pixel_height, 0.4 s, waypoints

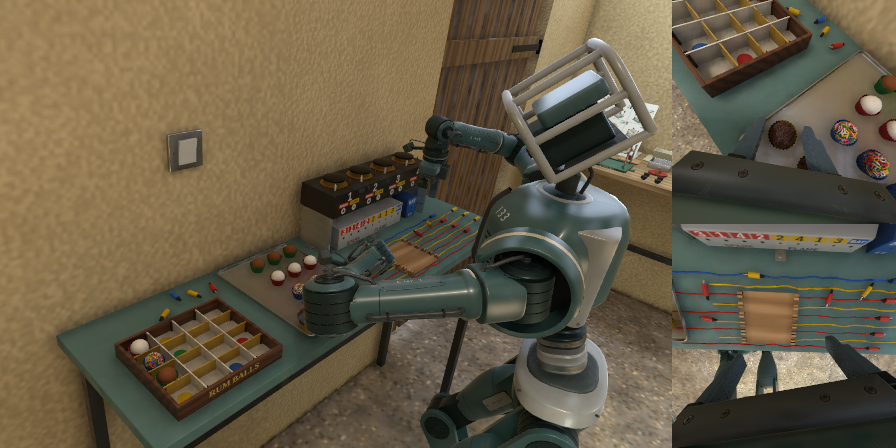R 310 554 1293, 1 100 0, 45 -1 89, 110. L 1 691 929, -67 74 3, 3 -1 100, 50. Base. Camera 731, 4 45 89, 100 -10 0

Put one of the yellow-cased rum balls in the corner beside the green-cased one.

R425199177 L306309038500500499497 B500500500
